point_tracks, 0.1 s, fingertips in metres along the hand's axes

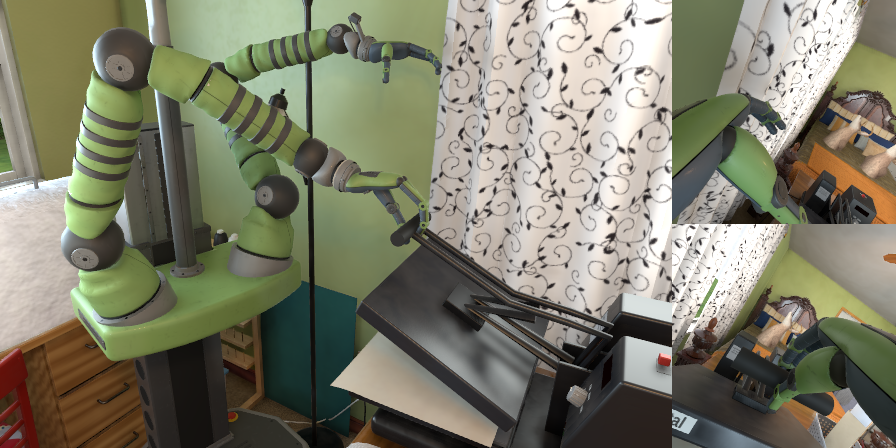R 145 16 932, 49 87 2, 71 -39 -59, 21, tips 15 23 148, 23 59 144, 7 59 144. L 185 -368 1181, 31 75 -58, -95 26 -18, 118, tips 15 27 141, 23 -110 144, 6 -110 144. Camera 716, 0 -93 -36
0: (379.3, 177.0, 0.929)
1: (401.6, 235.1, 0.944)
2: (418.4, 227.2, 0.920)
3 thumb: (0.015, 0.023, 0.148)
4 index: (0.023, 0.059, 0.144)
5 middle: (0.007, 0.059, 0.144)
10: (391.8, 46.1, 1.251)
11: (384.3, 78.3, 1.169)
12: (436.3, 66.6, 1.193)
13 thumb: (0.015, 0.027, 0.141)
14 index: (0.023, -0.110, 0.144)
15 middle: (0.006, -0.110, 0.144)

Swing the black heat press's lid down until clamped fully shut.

0: (357.6, 209.2, 0.977)
1: (386.8, 260.9, 0.979)
2: (395.8, 255.5, 0.964)
3 thumb: (0.017, 0.049, 0.146)
4 index: (0.019, 0.034, 0.132)
5 middle: (0.006, 0.044, 0.137)
10: (391.8, 46.0, 1.250)
11: (384.4, 78.4, 1.169)
12: (436.4, 66.6, 1.193)
